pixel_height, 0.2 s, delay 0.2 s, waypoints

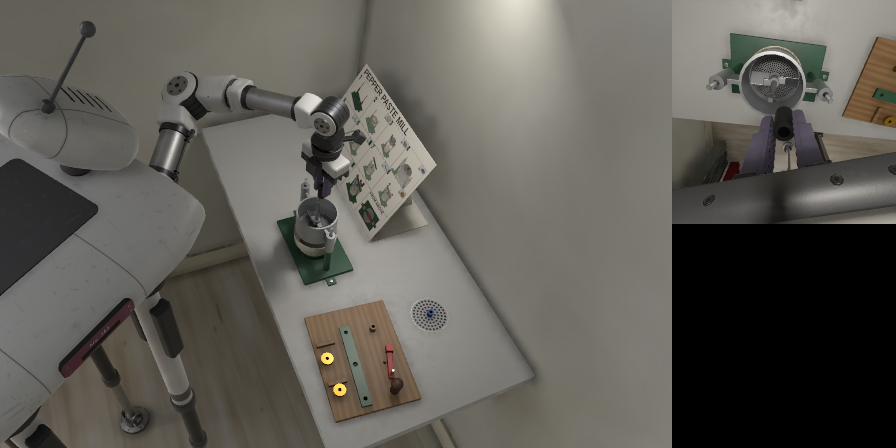R 62 1038 907, 0 100 0, 68 0 -73, 19. Camera 1304, 7 79 61, 100 -9 0

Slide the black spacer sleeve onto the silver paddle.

R320185256501500501481
